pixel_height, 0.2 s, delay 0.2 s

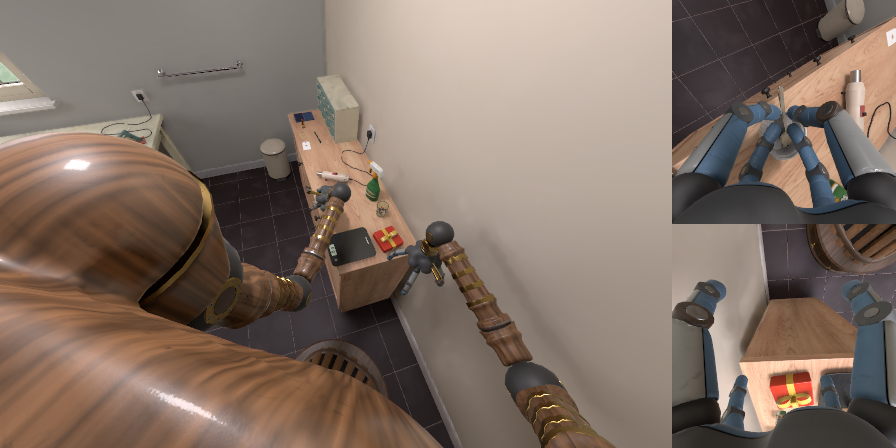R 325 880 373, 0 100 0, -85 0 52, 195, tips 0 -110 179, 109 0 179, 0 109 179, -109 0 179. L -67 887 745, -30 81 51, -48 -59 65, 21, tips 0 21 179, 21 0 179, 0 -20 179, -20 0 179. Camera 967, 0 82 57, 100 0 0

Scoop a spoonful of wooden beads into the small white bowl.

R413269087500500500500 L319203078531517496501t500500500i500500500m500500500r500500500
